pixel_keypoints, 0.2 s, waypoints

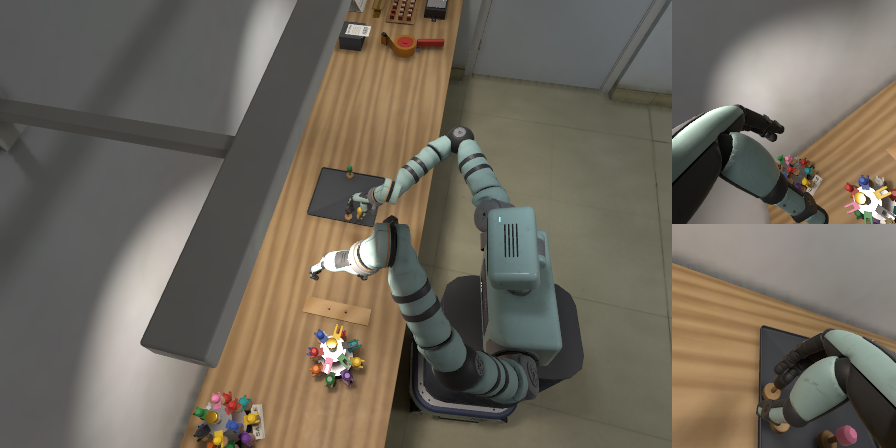R 73 -39 1609, -15 66 73, -73 -57 38, 32, tips 13 17 105, 18 61 106, 3 61 105. L 9 106 927, 6 49 87, 99 7 -10, 81, tips 13 10 103, 18 -89 104, 3 -90 105. Base. Camera 1498, -6 -49 -87

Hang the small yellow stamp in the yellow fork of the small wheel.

R530433524529475523518459526t500501500i500500500m500500500 L500537499527578499480572500 B500500500
